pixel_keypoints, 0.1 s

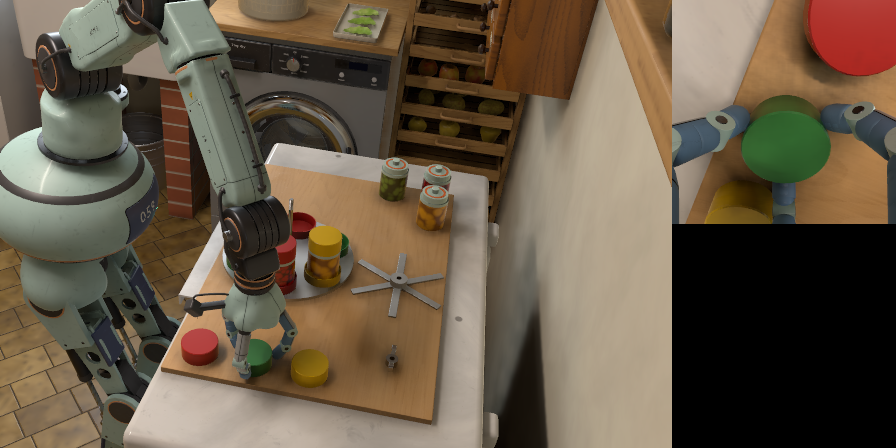R -131 206 1153, -8 81 59, 25 -55 79, 56, tips 0 -35 147, 32 18 147, -32 19 147. Base. Camera 885, 8 -81 -59

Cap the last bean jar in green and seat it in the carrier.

R418608500411711507423675494t500527488i466480482m534480482 B500500500
